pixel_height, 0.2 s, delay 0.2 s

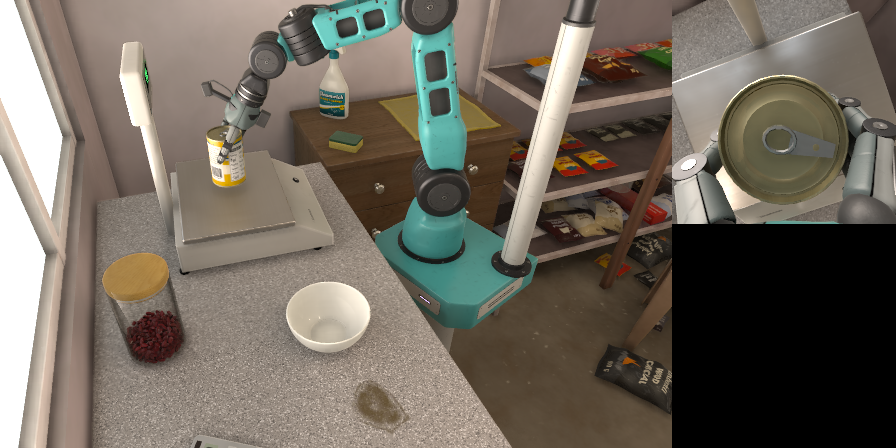R -235 522 962, -48 88 0, 0 0 100, 67, tips 0 -41 121, 19 34 123, 0 40 123, -19 38 123. Camera 732, 0 60 80, 100 0 0

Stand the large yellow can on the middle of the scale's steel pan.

R225152199500500500485t500537491i500478496m500478498r500477497
